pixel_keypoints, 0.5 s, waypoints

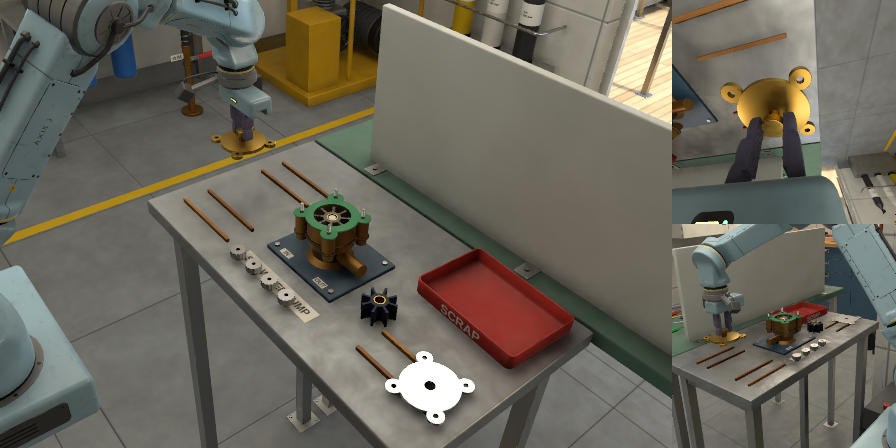R -174 -174 1197, -4 80 60, -63 -49 61, 23. Base. Camera 717, 4 -80 -60

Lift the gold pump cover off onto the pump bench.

R401333550408423550400412544 B500500500
